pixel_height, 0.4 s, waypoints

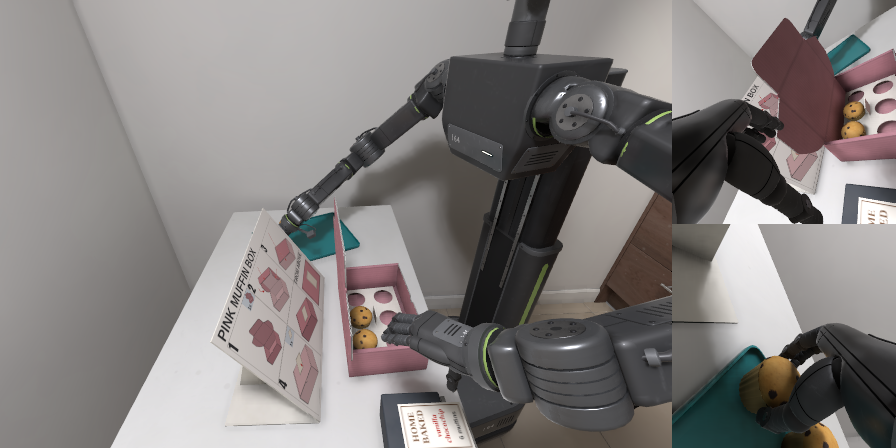R -239 621 802, -27 95 14, -83 -17 -53, 48, tips 13 10 104, 20 71 106, 5 70 105, -8 34 49, -18 34 44. L 109 396 268, -17 97 20, 62 26 -74, 81, tips 13 10 103, 18 -89 104, 3 -90 105, -11 -90 102, -24 -88 86. Base. Camera 661, -2 54 84, 100 4 0

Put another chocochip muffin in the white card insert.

R270236110500500500484t500505500i499497500m500495499r500500500l500501500 L423354265t500500500r501500500l500500500 B500500500
